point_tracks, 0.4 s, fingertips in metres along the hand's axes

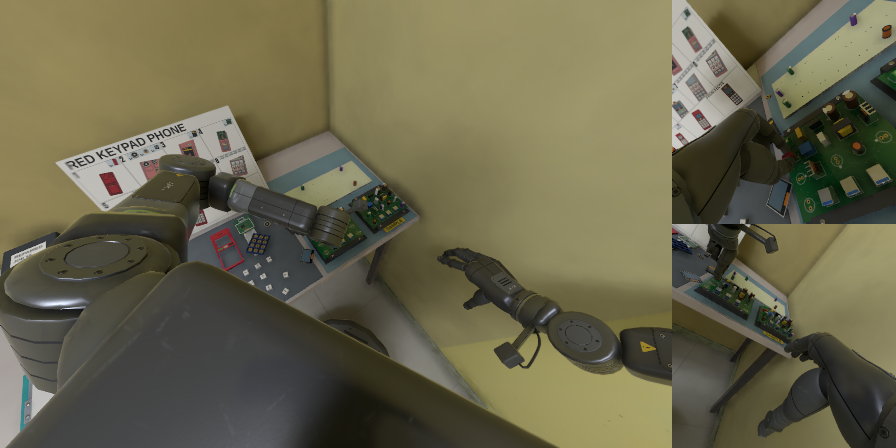R 281 134 526, -11 28 95, -38 -90 22, 96, tips 15 -12 123, 21 106 124, 4 106 125, -13 107 122, -28 104 102. L -63 30 668, 0 53 85, 59 69 -42, 0, tips 15 -39 124, 16 -57 125, 7 -45 63, -10 -42 56, -22 -41 51. Base. Head 26 57. Camera 1423, 0 -53 -85
0: (495.3, 278.0, 0.412)
1: (467.0, 304.4, 0.514)
2: (442.7, 257.1, 0.539)
3 thumb: (0.015, -0.012, 0.123)
4 index: (0.021, 0.106, 0.124)
5 middle: (0.004, 0.106, 0.125)
6 ring: (-0.013, 0.107, 0.122)
7 little: (-0.028, 0.104, 0.102)
10: (310.2, 209.7, 0.566)
11: (315.7, 235.3, 0.664)
12: (312.0, 230.6, 0.672)
13 thumb: (0.015, -0.039, 0.124)
14 index: (0.016, -0.057, 0.125)
15 middle: (0.007, -0.045, 0.063)
16 ring: (-0.010, -0.042, 0.056)
17 little: (-0.022, -0.041, 0.051)
base: (0.000, 0.000, 0.000)
head: (0.450, 0.999)

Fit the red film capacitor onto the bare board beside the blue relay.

10: (310.7, 211.6, 0.574)
11: (316.1, 236.7, 0.672)
12: (312.5, 232.0, 0.680)
13 thumb: (0.016, -0.048, 0.121)
14 index: (0.018, -0.048, 0.122)
16 ring: (-0.011, -0.042, 0.057)
17 little: (-0.021, -0.041, 0.051)
